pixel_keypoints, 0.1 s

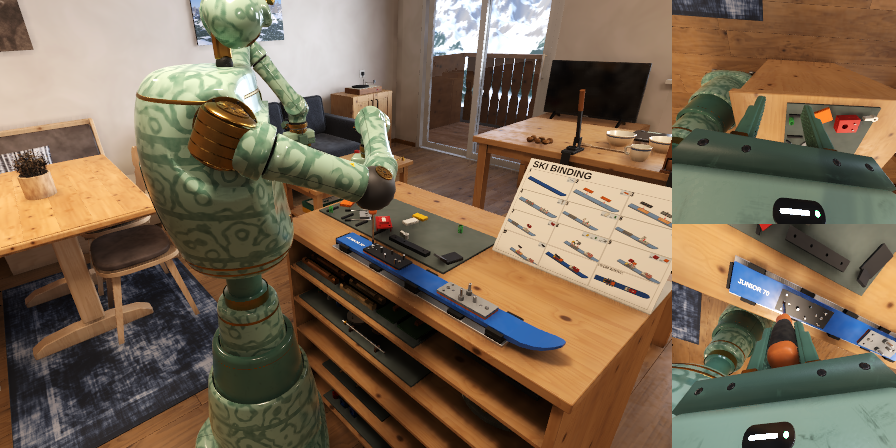R 105 -76 1158, 4 89 45, 97 8 -25, 29. L -133 -235 1559, 4 90 44, 88 -24 41, 50. Base. Camera 653, -4 -90 -44

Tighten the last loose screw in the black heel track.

R535398501528459497543458504 L462361500
